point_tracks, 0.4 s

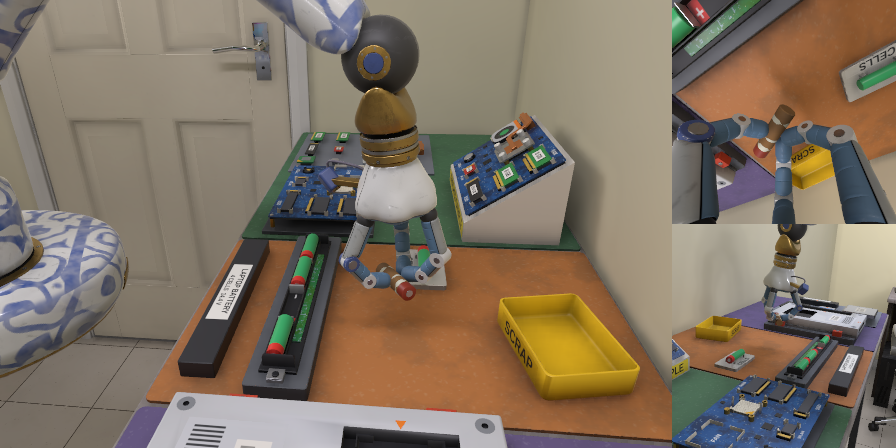R 80 64 605, 15 89 42, 91 -29 29, 9, tips 0 -26 132, 5 2 132, -5 3 131. Camera 411, -2 -89 -45
0: (393.1, 182.2, 0.554)
1: (392.8, 281.9, 0.601)
2: (414.6, 273.7, 0.610)
3: (0.000, -0.026, 0.132)
4: (0.005, 0.002, 0.132)
5: (-0.005, 0.003, 0.131)

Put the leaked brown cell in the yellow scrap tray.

0: (477.2, 197.2, 0.539)
1: (485.5, 302.4, 0.575)
2: (502.6, 283.4, 0.598)
3: (0.000, -0.007, 0.119)
4: (-0.020, -0.011, 0.102)
5: (0.020, -0.011, 0.101)
